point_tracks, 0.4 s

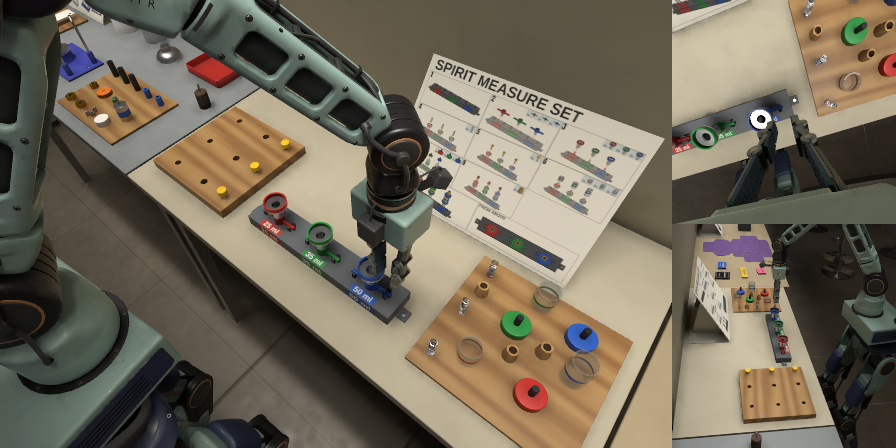R 85 74 696, 7 62 78, 71 52 -48, 26. Base. Camera 1587, -6 -62 -78
0: (389.1, 223.0, 0.603)
1: (376.6, 260.8, 0.707)
2: (398.3, 276.9, 0.686)
base: (0.000, 0.000, 0.000)

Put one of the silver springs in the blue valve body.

0: (436.0, 276.3, 0.573)
1: (416.3, 306.8, 0.679)
2: (438.5, 327.0, 0.655)
